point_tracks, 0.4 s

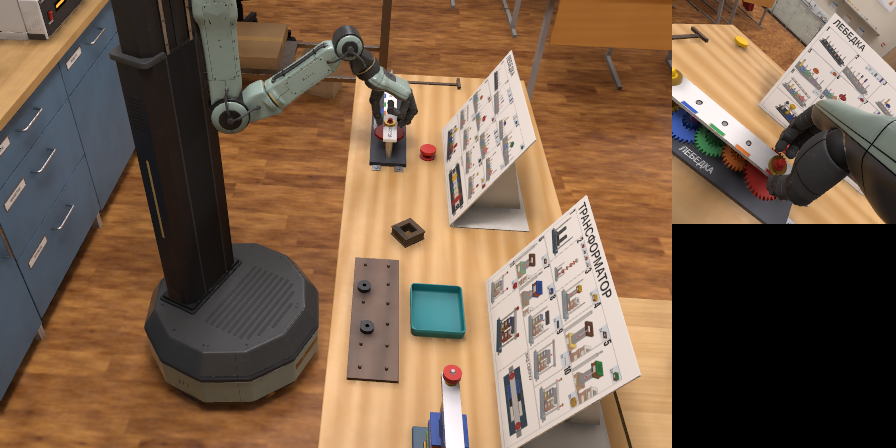R 148 -284 1766, -2 75 66, 100 -1 3, 37, tips 20 28 149, 30 84 150, 8 85 150, -13 50 72. Base. Camera 1053, 2 -75 -66
0: (392.8, 78.4, 1.686)
1: (379.0, 118.2, 1.765)
2: (400.0, 118.1, 1.767)
3: (0.020, 0.028, 0.149)
4: (0.030, 0.084, 0.150)
5: (0.008, 0.085, 0.150)
6: (-0.013, 0.050, 0.072)
base: (0.000, 0.000, 0.000)

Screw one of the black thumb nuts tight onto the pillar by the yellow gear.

0: (392.8, 70.5, 1.641)
1: (378.5, 111.5, 1.720)
2: (400.4, 111.7, 1.721)
3: (0.020, 0.028, 0.148)
4: (0.031, 0.084, 0.150)
6: (-0.013, 0.048, 0.079)
base: (0.000, 0.000, -0.001)
